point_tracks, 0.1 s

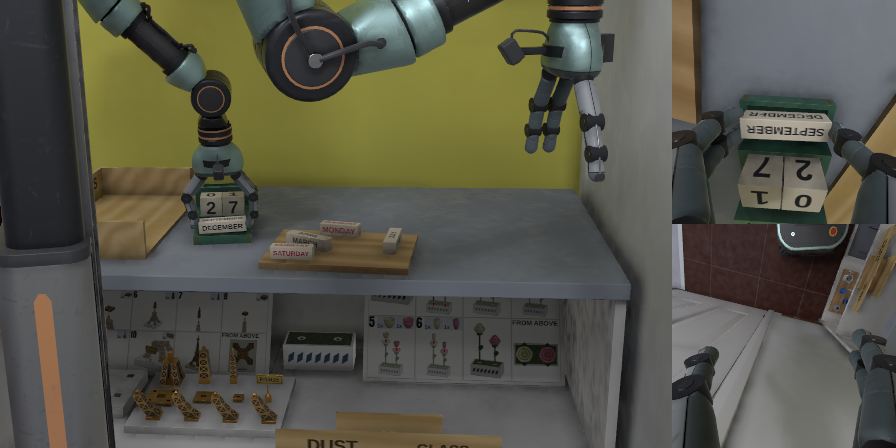R 262 -81 1065, 1 96 28, -20 -28 94, 126, tips 0 -75 146, 12 74 147, -12 74 147. L -205 -10 1706, 4 91 40, -100 7 -7, 81, tips 0 51 145, 12 -47 147, -12 -47 147. Base. Camera 519, -1 -96 -29
0: (571.9, 44.8, 1.031)
1: (595.1, 166.1, 0.997)
2: (539.6, 139.5, 1.134)
3: (0.000, -0.075, 0.146)
4: (0.012, 0.074, 0.147)
5: (-0.012, 0.074, 0.147)
10: (216.3, 155.4, 1.658)
11: (194.2, 219.6, 1.703)
12: (249.8, 215.8, 1.709)
13: (0.000, 0.051, 0.145)
14: (0.012, -0.047, 0.147)
15: (-0.012, -0.047, 0.147)
base: (0.000, 0.000, 0.000)

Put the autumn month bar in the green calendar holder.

0: (571.6, 44.7, 1.031)
1: (595.0, 166.0, 0.997)
2: (539.4, 139.3, 1.134)
10: (216.2, 156.6, 1.658)
11: (198.2, 220.5, 1.703)
12: (245.6, 217.2, 1.709)
13: (0.000, 0.034, 0.145)
14: (0.012, -0.034, 0.146)
15: (-0.012, -0.034, 0.146)
